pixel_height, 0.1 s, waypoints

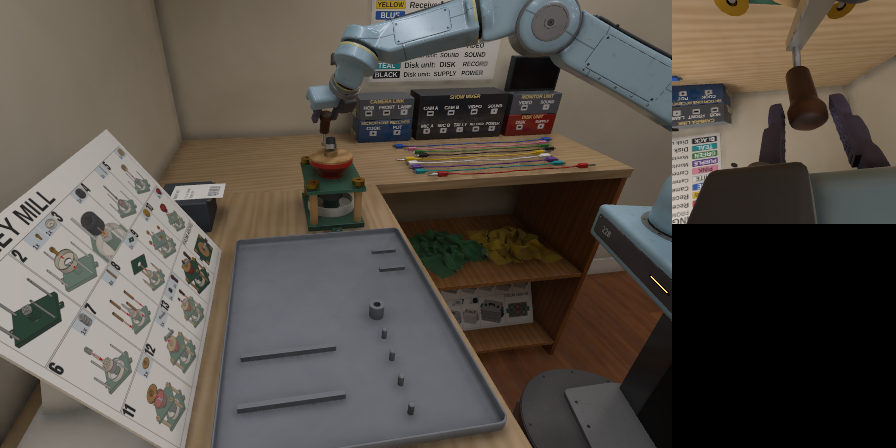R -8 237 926, -28 78 56, -88 1 -47, 39. Camera 451, 0 50 86, 100 0 0

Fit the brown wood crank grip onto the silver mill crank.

R333100247499500501500
